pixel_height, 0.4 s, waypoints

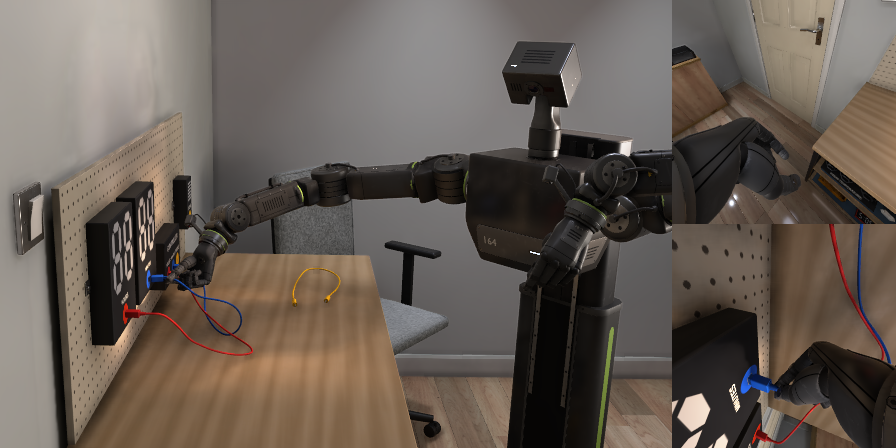R -330 505 1514, -55 0 -84, 0 100 0, 0, tips 10 37 105, 15 42 105, 5 37 56, -8 34 51, -17 33 46. L 319 373 1161, -37 84 40, 38 -26 89, 13, tips 12 -21 104, 13 -57 105, 6 -36 62, -8 -34 55, -18 -32 50. Base. Camera 654, 1 24 97, 100 -3 0

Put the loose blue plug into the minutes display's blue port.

R165278149500500500501t506525488i504476486m500500497r500501497l500500498 L529279281500500500501t500500501i500500500r500499500l500500499 B500500500
